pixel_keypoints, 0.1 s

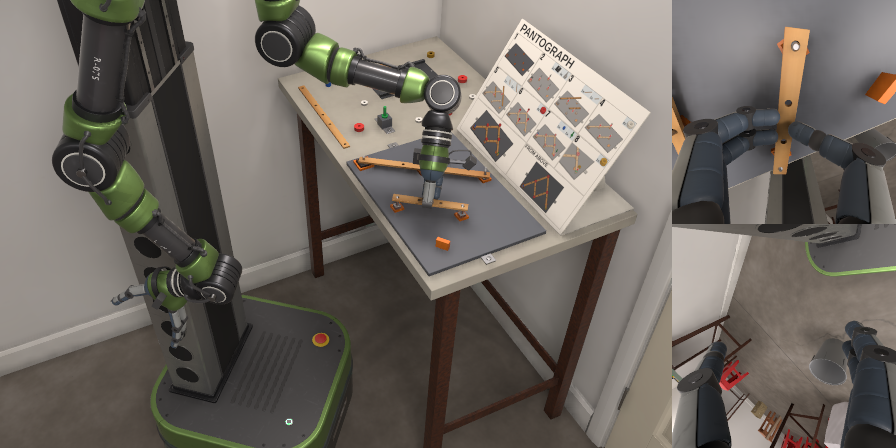R -390 198 1490, -50 60 63, 82 56 12, 126, tips 0 -75 146, 12 74 147, -12 74 147. L 201 -47 1539, 2 73 68, -23 67 -71, 9, tips 0 13 128, 12 -13 130, -12 -13 130. Base. Camera 1869, -4 -73 -69

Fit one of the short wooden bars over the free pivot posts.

R333594500 L596402501591472503592462499t500495497i500504498m500503498 B500500500
